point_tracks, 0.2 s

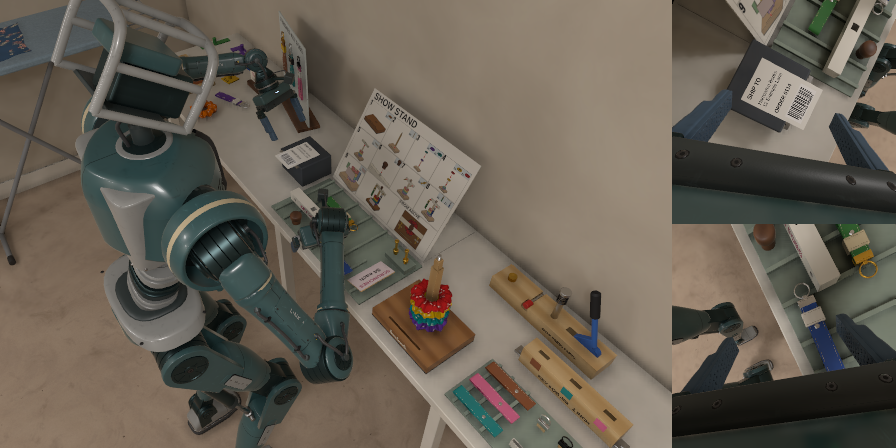R -48 44 1416, -19 24 95, 93 -26 25, 110. L -142 -285 1637, 40 83 40, -64 56 -52, 110. Base. Camera 1932, -1 -69 -72
0: (323.9, 229.7, 1.301)
1: (291.6, 247.2, 1.400)
2: (339.9, 233.6, 1.432)
10: (268.6, 88.1, 1.589)
11: (271.3, 136.5, 1.603)
12: (301.7, 115.6, 1.671)
base: (0.000, 0.000, 0.000)

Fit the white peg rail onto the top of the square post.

0: (324.8, 227.8, 1.306)
1: (292.0, 245.5, 1.403)
2: (339.8, 231.6, 1.437)
10: (268.7, 88.1, 1.588)
11: (271.3, 136.4, 1.602)
12: (301.7, 115.6, 1.671)
